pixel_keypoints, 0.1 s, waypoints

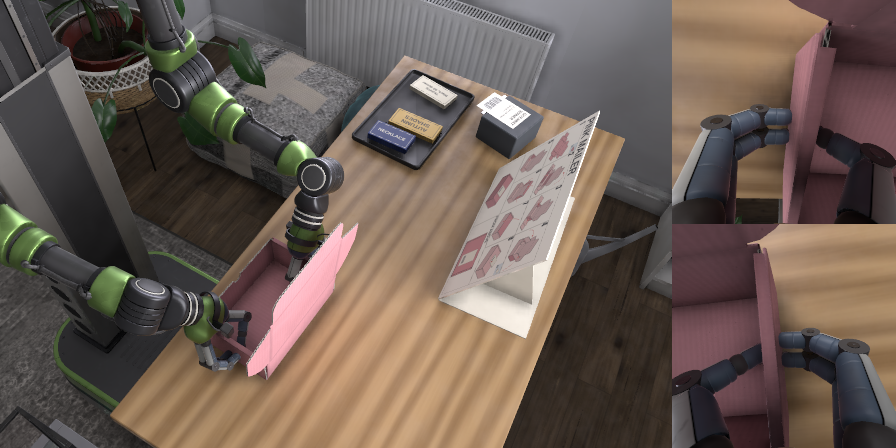R -191 256 1137, 40 75 53, -56 66 -51, 10, tips 0 -24 127, 12 3 128, -12 3 128. L -54 99 1275, 6 64 76, -55 66 -51, 4, tips 0 21 129, 12 -1 127, -12 0 127. Base. Camera 1900, 3 -60 -80

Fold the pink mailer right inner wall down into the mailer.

R368643509402698507396710511t500517493i500491495m500491494 L469515502473571503477562500t500483490i500507496m500508494 B501499500
